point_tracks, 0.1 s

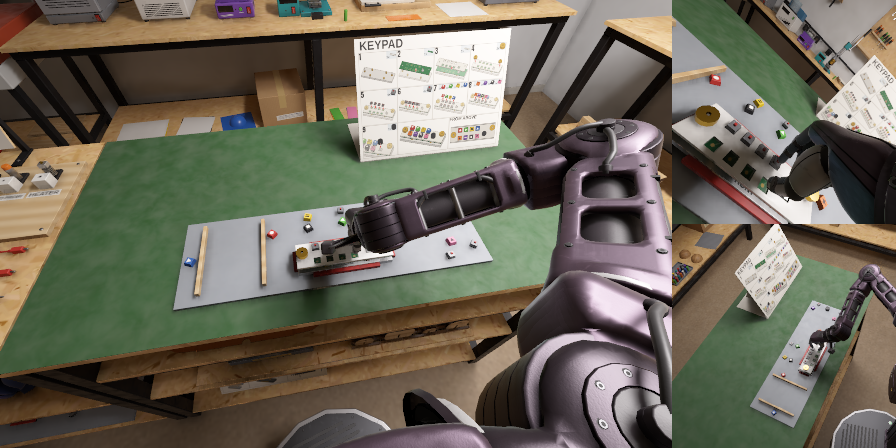R 37 37 605, 0 62 79, -16 -78 61, 11, tips 13 23 105, 13 56 106, 6 37 58, -9 34 54, -18 33 48. Base. Head -24 52. Camera 554, 0 -62 -78
0: (356.5, 201.9, 0.511)
1: (354.6, 247.6, 0.596)
2: (351.7, 235.2, 0.615)
3: (0.013, 0.023, 0.105)
4: (0.013, 0.056, 0.106)
5: (0.006, 0.037, 0.058)
6: (-0.009, 0.034, 0.054)
7: (-0.018, 0.033, 0.048)
base: (0.000, 0.000, 0.000)
head: (-0.412, 0.900)

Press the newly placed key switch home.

0: (357.1, 206.7, 0.519)
1: (355.2, 251.0, 0.604)
2: (352.3, 239.1, 0.623)
4: (0.013, 0.055, 0.106)
5: (0.006, 0.037, 0.060)
6: (-0.009, 0.034, 0.055)
7: (-0.017, 0.033, 0.049)
head: (-0.410, 0.901)
